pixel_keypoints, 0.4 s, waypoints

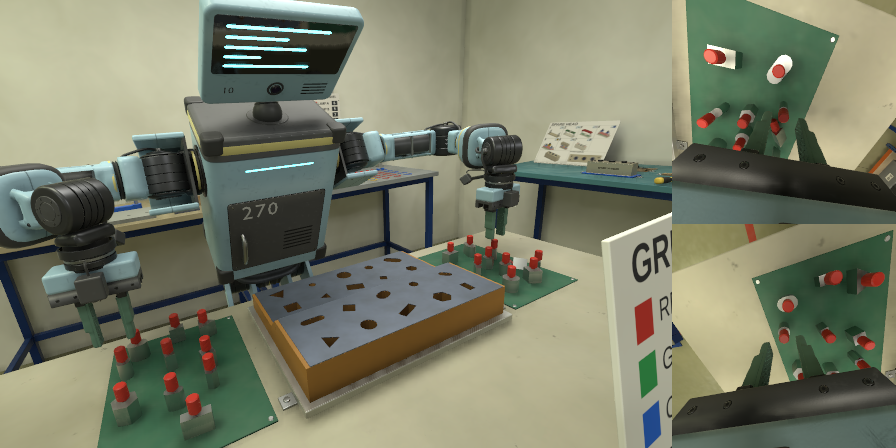R -350 173 529, 7 96 29, 91 -18 38, 34. L 412 21 868, 7 95 30, 85 -21 48, 34. Base. Camera 378, -7 -95 -29

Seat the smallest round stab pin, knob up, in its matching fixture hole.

L660460509 B500500500
